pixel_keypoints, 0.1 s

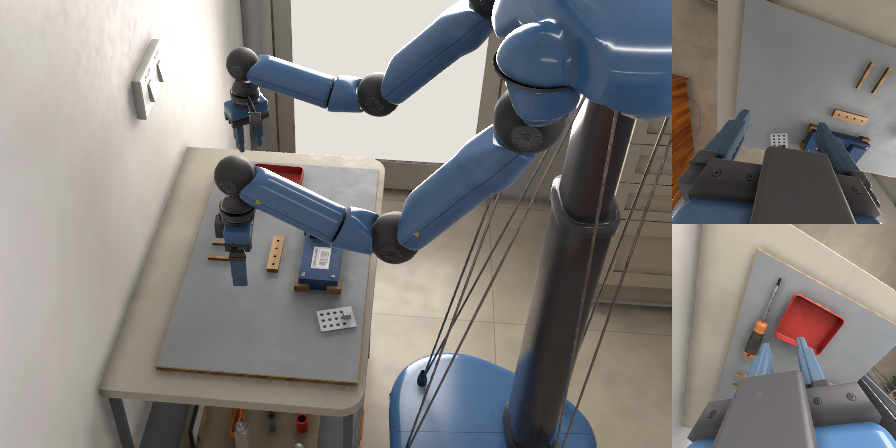R -212 -199 2180, 0 74 67, 87 -33 37, 36. L -188 76 1801, 0 74 67, 1 -67 74, 94. Base. Camera 1468, 0 -74 -67

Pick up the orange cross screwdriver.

R398315492391379495414374489 L402489500 B500500500
